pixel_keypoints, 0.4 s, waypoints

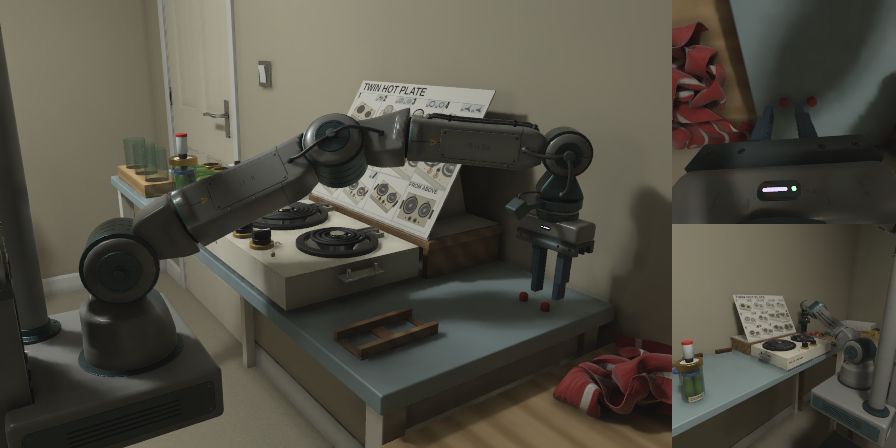R 346 104 931, -1 96 29, -54 -25 81, 31. Base. Camera 412, 0 -96 -29

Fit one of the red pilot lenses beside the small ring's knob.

R717510506 B500500500
